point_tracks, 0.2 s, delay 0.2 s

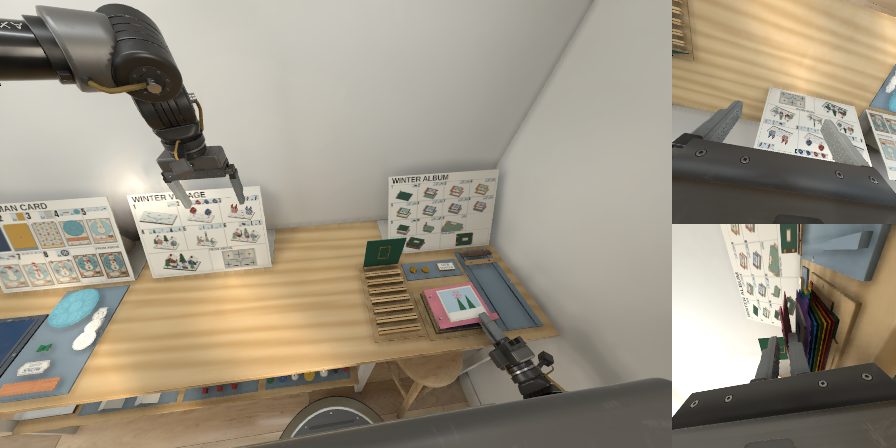R 425 273 648, -30 -68 67, 16 66 74, 14. L -282 -55 519, 0 70 72, -99 9 -9, 110. Base. Camera 713, 0 -70 -72
0: (517.0, 363.2, 0.567)
1: (483.9, 315.5, 0.635)
2: (480.1, 319.5, 0.660)
10: (189.0, 151.2, 0.432)
11: (183.7, 201.5, 0.513)
12: (242.1, 196.9, 0.524)
base: (0.000, 0.000, 0.000)

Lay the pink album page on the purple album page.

0: (538.5, 370.2, 0.537)
1: (501.1, 319.0, 0.609)
2: (495.8, 325.9, 0.641)
10: (188.9, 151.2, 0.432)
11: (183.7, 201.5, 0.513)
12: (242.1, 196.9, 0.524)
